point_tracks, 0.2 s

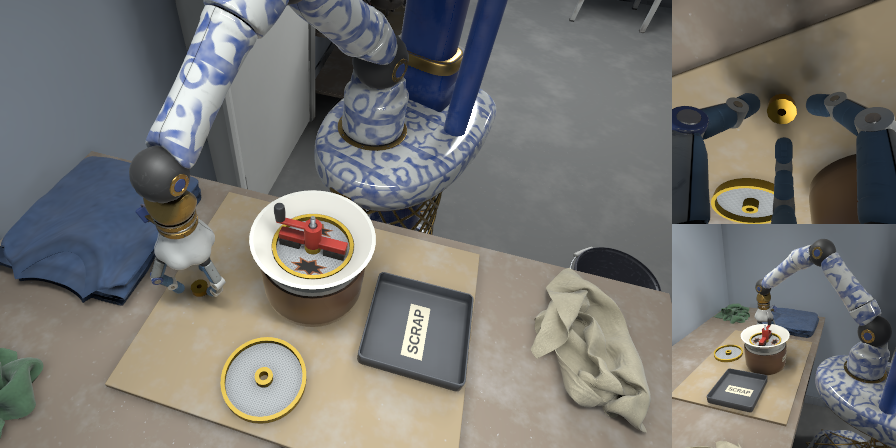R -240 97 773, -4 65 76, 90 -30 30, 47, tips 0 -33 147, 27 15 146, -27 15 146. Base. Camera 1507, 4 -65 -76
0: (181.7, 235.9, 0.682)
1: (177.7, 285.5, 0.763)
2: (216.1, 272.4, 0.783)
3: (0.000, -0.033, 0.147)
4: (0.027, 0.015, 0.146)
5: (-0.027, 0.015, 0.146)
base: (0.000, 0.000, 0.000)

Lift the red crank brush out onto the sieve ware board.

0: (177.7, 215.5, 0.646)
1: (170.4, 270.9, 0.725)
2: (217.7, 255.3, 0.749)
3: (0.000, -0.038, 0.147)
4: (0.032, 0.019, 0.147)
5: (-0.032, 0.019, 0.147)
